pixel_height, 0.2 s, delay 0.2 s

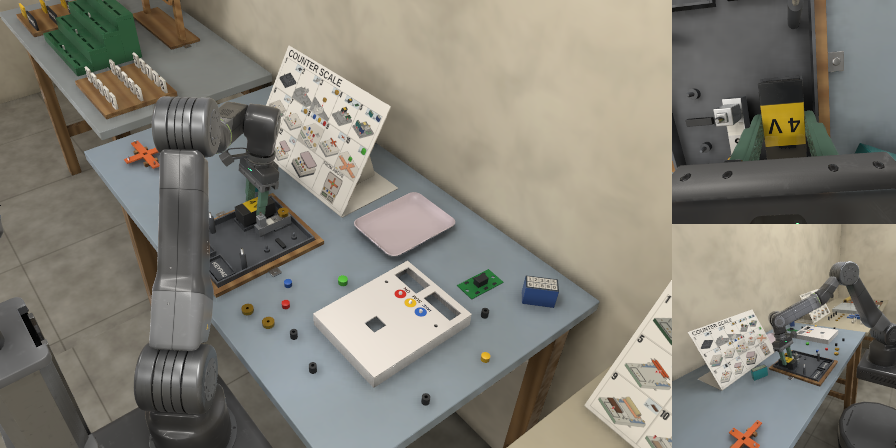R -211 1001 1232, -17 98 -12, -58 1 82, 44. Base. Camera 1050, -1 65 76, 100 1 0

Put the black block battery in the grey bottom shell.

R255207039500500500490 B500500500
